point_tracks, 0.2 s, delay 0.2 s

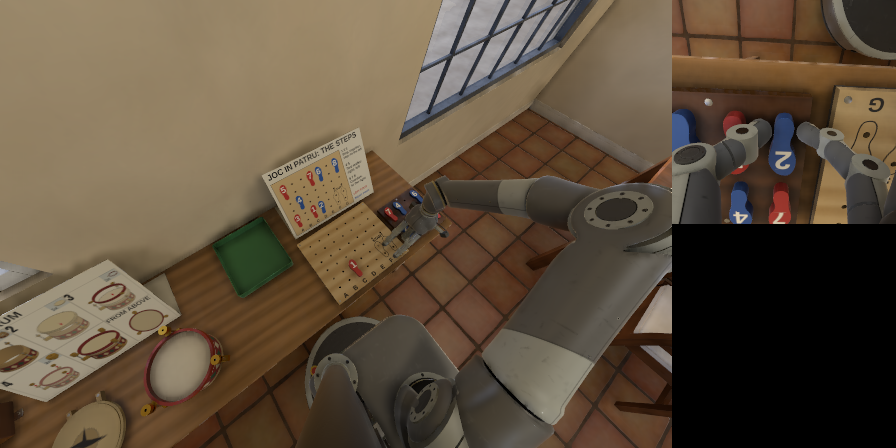R 310 38 933, -1 47 88, -80 52 -29, 25, tips 0 -25 175, 30 123 159, 0 23 178, -30 125 157. Base. Head 56 62. Camera 1685, 0 -46 -89
0: (421.5, 217.9, 0.827)
1: (415.1, 229.5, 0.939)
2: (407.4, 235.3, 0.926)
3: (0.000, -0.025, 0.175)
4: (0.030, 0.123, 0.159)
5: (0.000, 0.023, 0.178)
6: (-0.030, 0.125, 0.157)
base: (0.000, 0.000, 0.000)
head: (0.978, 1.090)

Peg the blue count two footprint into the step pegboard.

0: (421.4, 218.1, 0.828)
1: (413.2, 230.9, 0.937)
2: (409.0, 234.1, 0.930)
3: (0.000, -0.019, 0.176)
4: (0.030, 0.124, 0.157)
5: (0.000, 0.017, 0.178)
6: (-0.030, 0.126, 0.157)
head: (0.976, 1.089)
